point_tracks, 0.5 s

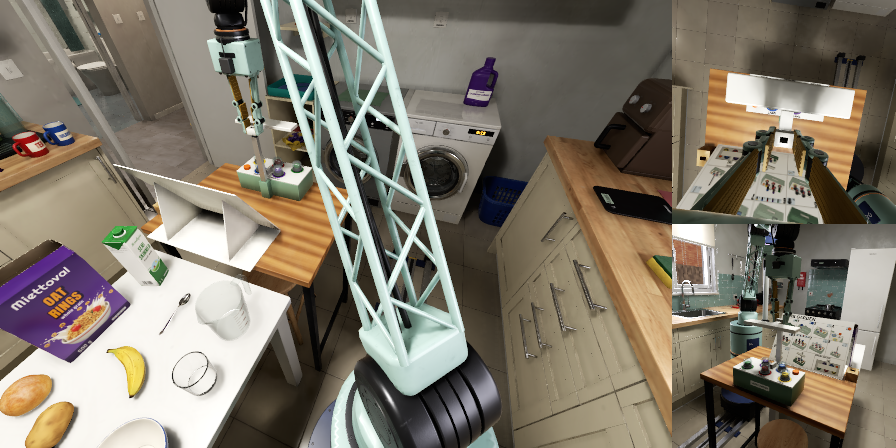R -280 -329 876, 0 73 68, 94 24 -26, 33. Base. Camera 659, 0 -73 -69
0: (242.9, 85.9, 0.794)
1: (244.7, 123.7, 0.883)
2: (258.2, 126.0, 0.869)
base: (0.000, 0.000, 0.000)

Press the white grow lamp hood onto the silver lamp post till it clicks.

0: (243.6, 90.1, 0.801)
1: (246.7, 127.3, 0.889)
2: (257.6, 129.2, 0.878)
